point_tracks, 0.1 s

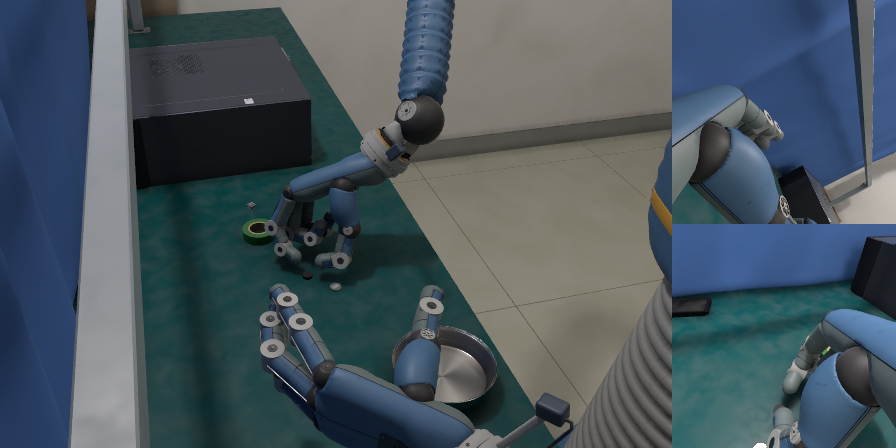R -49 70 1195, -16 97 17, -93 -21 31, 10, tips 29 49 176, 32 101 179, 11 70 120, -19 65 106. L 25 95 817, -9 -63 77, 100 -2 9, 154, tips 26 17 196, 37 -167 199, 7 -168 200, -22 -169 194. Camera 765, 1 -82 -57
0: (318.2, 196.1, 1.175)
1: (315.2, 265.3, 1.190)
2: (299.3, 261.3, 1.200)
3: (0.029, 0.049, 0.176)
4: (0.032, 0.101, 0.179)
5: (0.011, 0.070, 0.120)
6: (-0.019, 0.065, 0.106)
10: (368.1, 384.0, 0.724)
11: (426.9, 300.1, 0.825)
12: (282.8, 305.1, 0.809)
13: (0.026, 0.017, 0.196)
14: (0.037, -0.167, 0.199)
15: (0.007, -0.168, 0.200)
16: (-0.022, -0.169, 0.194)

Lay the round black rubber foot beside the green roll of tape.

0: (316.7, 204.6, 1.176)
1: (313.6, 273.6, 1.191)
2: (297.7, 269.5, 1.201)
3: (0.029, 0.048, 0.176)
5: (0.011, 0.070, 0.119)
6: (-0.019, 0.065, 0.107)
10: (368.1, 383.9, 0.724)
11: (427.0, 300.0, 0.825)
12: (282.8, 304.7, 0.809)
